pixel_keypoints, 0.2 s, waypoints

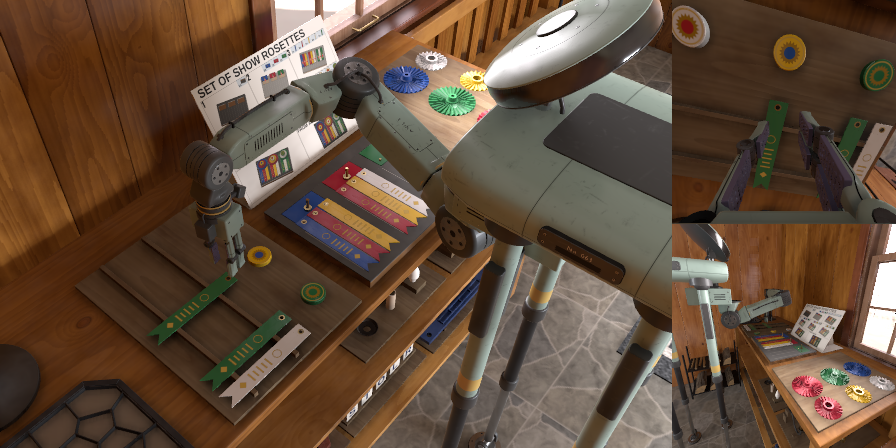R -220 69 1360, 1 69 72, 88 33 -33, 38. Base. Camera 1132, 0 -69 -72

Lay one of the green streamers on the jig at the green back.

R360511491358563494379584490
